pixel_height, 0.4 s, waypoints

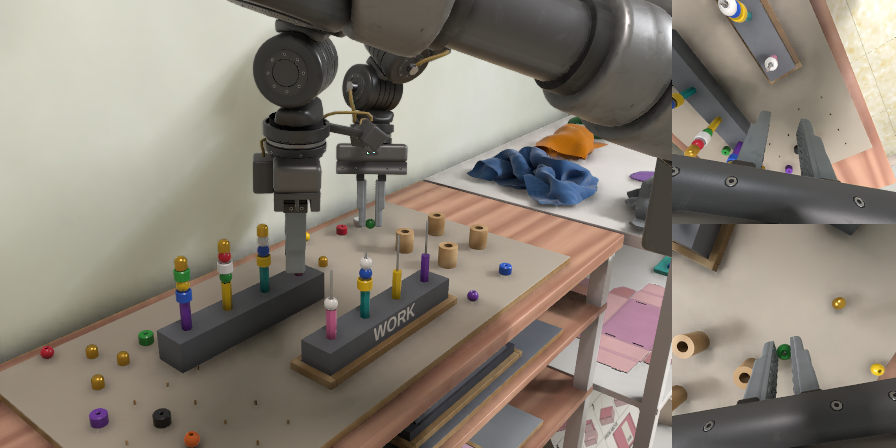R 56 441 1061, -1 96 -27, -100 0 3, 15. L -45 340 717, -3 100 0, 8 0 -100, 29. Base. Camera 521, 0 39 92, 100 0 0

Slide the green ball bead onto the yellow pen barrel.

R371210138499536500494 L155305128499496506500 B500500500
